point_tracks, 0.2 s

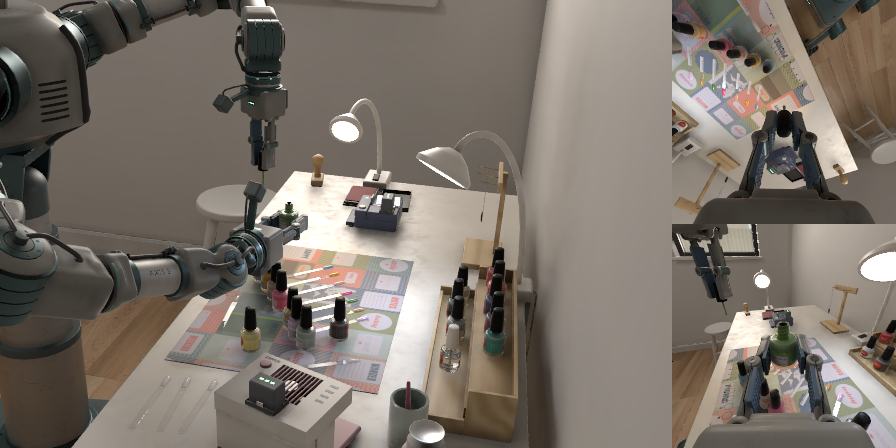R -77 -4 1264, 42 -33 84, 90 19 -38, 30. L -136 -121 1403, -4 92 40, -70 -31 64, 18. Base. Camera 684, 4 -91 -40
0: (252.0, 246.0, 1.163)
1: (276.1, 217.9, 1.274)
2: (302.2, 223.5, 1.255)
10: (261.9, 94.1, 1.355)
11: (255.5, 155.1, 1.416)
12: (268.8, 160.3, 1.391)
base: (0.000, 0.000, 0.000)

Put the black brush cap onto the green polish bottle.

0: (252.0, 246.2, 1.162)
1: (283.9, 219.8, 1.268)
2: (294.4, 222.0, 1.260)
10: (267.9, 84.8, 1.305)
11: (263.2, 149.8, 1.358)
12: (272.3, 152.0, 1.349)
